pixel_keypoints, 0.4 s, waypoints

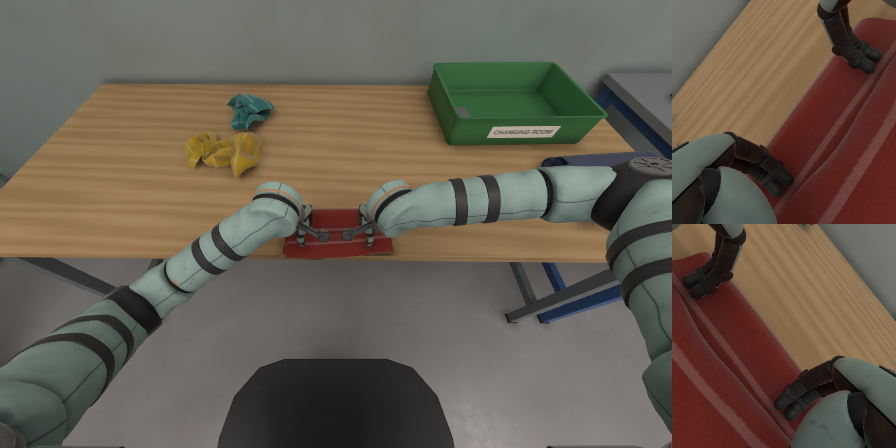R 71 21 595, 1 66 75, -14 -74 65, 41, tips 13 13 105, 18 66 105, 4 66 105. L -73 23 595, -2 65 76, -14 75 -65, 40, tips 13 -13 105, 17 -66 105, 4 -66 105. Base. Head 0 48. Camera 533, 0 -55 -84

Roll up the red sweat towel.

R534455500532525504526500496t500500500i500501500m500500500 L462449448464522465471486469t500504500i500496500m500496500 B500500500 E500500
